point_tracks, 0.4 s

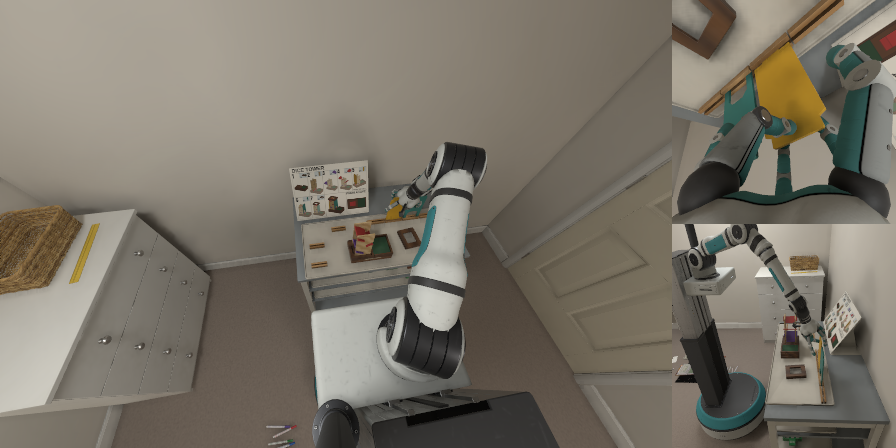R 330 -105 1140, -6 19 98, -14 -97 18, 53, tips 0 11 132, 76 -25 146, 27 37 150, -27 37 150, -76 -24 147. Base. Camera 1050, 0 -58 -82
0: (408.9, 194.9, 1.022)
1: (401.2, 209.2, 1.133)
2: (398.4, 195.6, 1.147)
3: (0.000, 0.011, 0.132)
4: (0.076, -0.025, 0.146)
5: (0.027, 0.037, 0.150)
6: (-0.027, 0.037, 0.150)
7: (-0.076, -0.024, 0.147)
base: (0.000, 0.000, 0.000)

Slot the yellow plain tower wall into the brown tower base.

0: (408.9, 194.9, 1.023)
1: (400.7, 207.0, 1.135)
2: (398.9, 197.8, 1.144)
3: (0.000, 0.011, 0.131)
5: (0.015, 0.021, 0.148)
6: (-0.015, 0.021, 0.148)
7: (-0.076, -0.024, 0.146)
